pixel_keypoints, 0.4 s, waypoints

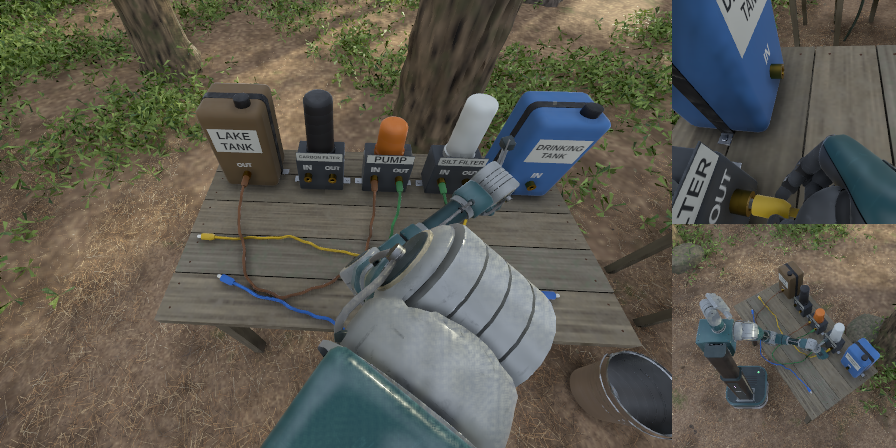R 388 -91 771, -20 -14 97, 92 32 24, 4, tips 13 34 124, 15 61 125, 7 45 62, -10 43 56, -22 42 51. Base. Head -53 56. Camera 1461, 0 -56 -83

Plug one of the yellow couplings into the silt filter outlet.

R663444514628442513632445510t506534483i507467483m500500500r501500500l501499501
